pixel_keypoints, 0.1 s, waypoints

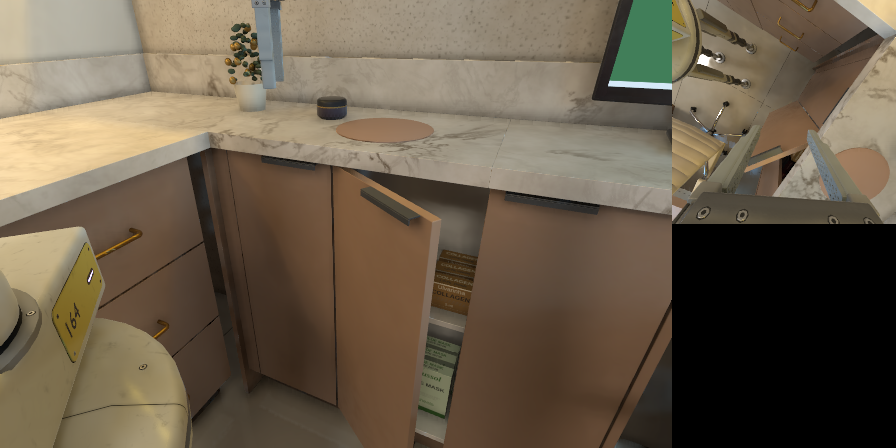R -92 -219 566, 1 89 46, 2 -46 89, 68. Camera 1086, -2 -89 -46

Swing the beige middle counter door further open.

R458162487454310489471297488
